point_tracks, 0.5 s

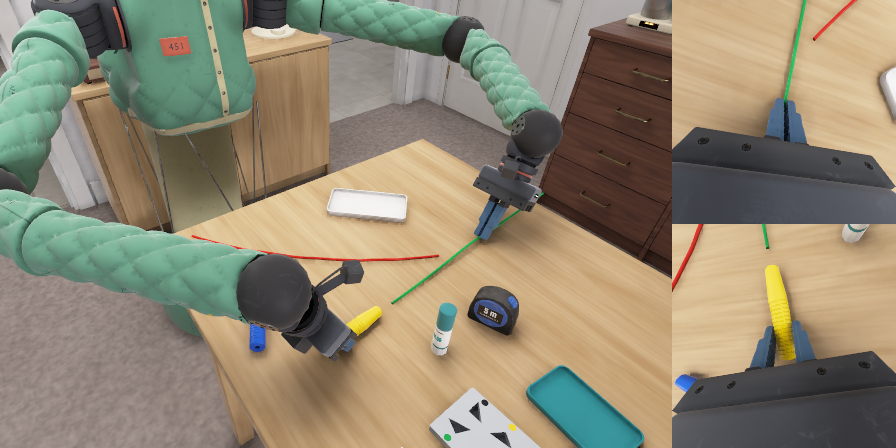R 5 175 689, 37 46 81, 66 48 -58, 24. L 294 15 886, -38 88 29, -66 -47 58, 4. Camera 589, 0 -78 -63
0: (305.4, 312.9, 0.593)
1: (329.3, 327.0, 0.702)
2: (348.0, 344.5, 0.677)
10: (511.8, 176.0, 0.852)
11: (477.2, 227.9, 0.893)
12: (487.3, 233.6, 0.880)

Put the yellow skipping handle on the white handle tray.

0: (305.4, 313.2, 0.593)
1: (334.1, 332.0, 0.695)
2: (342.8, 340.0, 0.684)
10: (513.6, 175.4, 0.857)
11: (480.0, 227.5, 0.898)
12: (488.6, 232.3, 0.886)
